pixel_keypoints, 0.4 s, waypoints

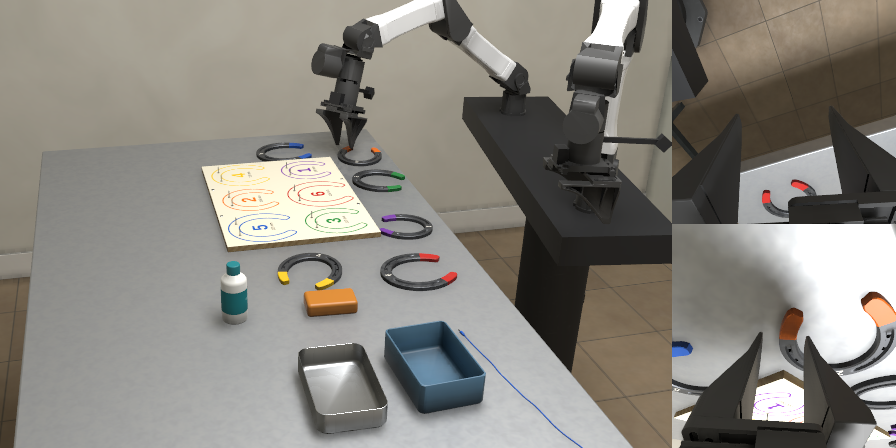R 22 -197 2116, -20 97 15, 85 25 -46, 36. L 461 -26 1539, -4 93 38, 3 38 -93, 75. Camera 778, 2 -90 -44

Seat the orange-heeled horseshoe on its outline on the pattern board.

R518309502 L772378500
